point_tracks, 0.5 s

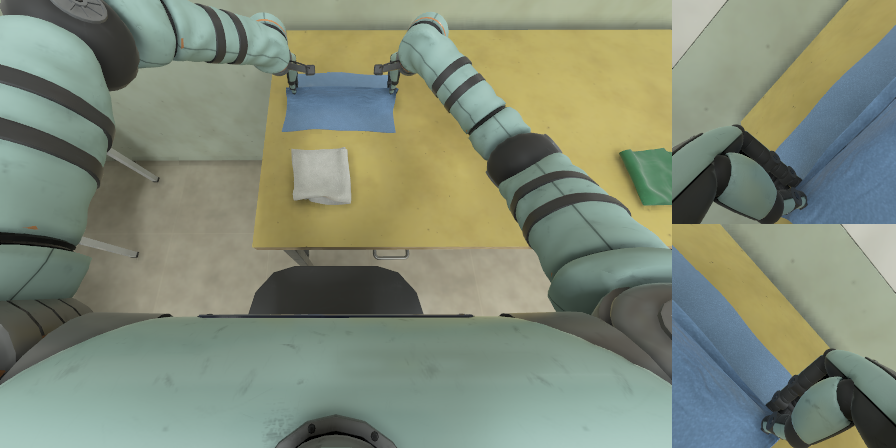R 155 -384 628, 0 30 95, 1 -95 30, 0, tips 13 28 104, 18 39 104, 4 41 106. L -118 -385 630, 0 30 95, 0 95 -30, 0, tips 13 -28 104, 18 -40 105, 4 -41 105. Base. Head 0 63. Camera 1322, 0 -32 -95
0: (402.6, 39.3, 0.514)
1: (390.6, 88.5, 0.625)
2: (390.1, 83.0, 0.631)
3: (0.013, 0.028, 0.104)
4: (0.018, 0.039, 0.104)
5: (0.004, 0.041, 0.106)
10: (283.4, 39.5, 0.516)
11: (292.8, 88.4, 0.627)
12: (293.2, 82.9, 0.633)
13: (0.013, -0.028, 0.104)
14: (0.018, -0.040, 0.105)
15: (0.004, -0.041, 0.105)
base: (0.000, 0.000, 0.000)
head: (-0.001, 1.100)

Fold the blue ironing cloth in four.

0: (412.3, 6.4, 0.451)
1: (397.0, 67.7, 0.562)
2: (396.4, 61.8, 0.568)
3: (0.017, 0.063, 0.086)
4: (0.014, 0.017, 0.091)
5: (0.004, 0.026, 0.097)
10: (275.9, 6.4, 0.451)
11: (287.8, 67.6, 0.562)
12: (288.3, 61.7, 0.568)
13: (0.017, -0.063, 0.086)
14: (0.014, -0.016, 0.091)
15: (0.004, -0.028, 0.098)
head: (-0.002, 1.099)
